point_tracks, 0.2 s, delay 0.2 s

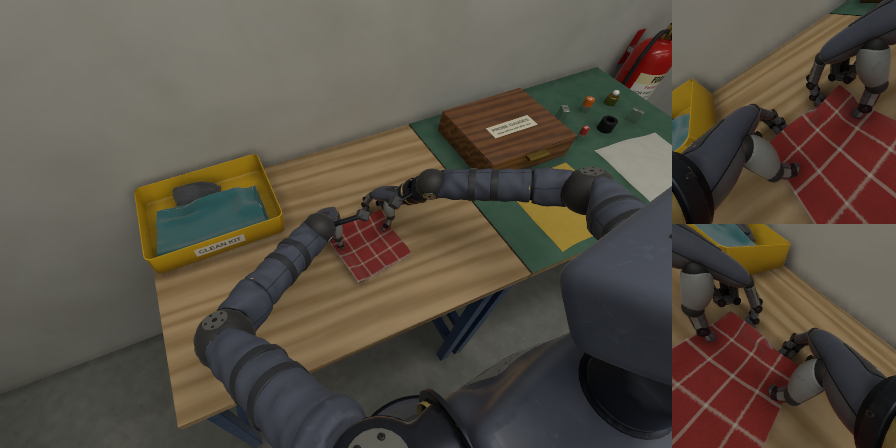R 111 -11 1067, -17 71 68, -66 -59 46, 51, tips 16 15 125, 24 80 125, 7 83 125, -10 40 66, -21 39 60. L 8 30 1039, 27 54 80, 19 79 -59, 54, tips 15 -13 125, 23 -80 126, 7 -83 125, -10 -40 66, -22 -40 59. Base. Camera 875, -1 -59 -81
0: (385.9, 185.7, 0.986)
1: (383.9, 226.7, 1.051)
2: (365.7, 211.7, 1.084)
3: (0.016, 0.015, 0.125)
4: (0.024, 0.080, 0.125)
5: (0.007, 0.083, 0.125)
6: (-0.010, 0.040, 0.066)
7: (-0.021, 0.039, 0.060)
10: (325.4, 209.1, 0.943)
11: (340.7, 245.0, 1.018)
12: (335.5, 223.3, 1.061)
13: (0.015, -0.013, 0.125)
14: (0.023, -0.080, 0.126)
15: (0.007, -0.083, 0.125)
16: (-0.010, -0.040, 0.066)
17: (-0.022, -0.040, 0.059)
base: (0.000, 0.000, 0.000)

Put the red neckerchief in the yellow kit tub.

0: (387.7, 188.5, 0.986)
1: (384.4, 228.3, 1.053)
2: (369.3, 216.0, 1.080)
3: (0.015, 0.021, 0.124)
4: (0.024, 0.071, 0.125)
5: (0.006, 0.078, 0.125)
7: (-0.021, 0.039, 0.059)
10: (326.0, 212.7, 0.944)
11: (341.0, 246.8, 1.021)
12: (336.7, 228.9, 1.057)
13: (0.015, -0.019, 0.125)
14: (0.023, -0.072, 0.126)
15: (0.006, -0.078, 0.126)
17: (-0.021, -0.040, 0.059)
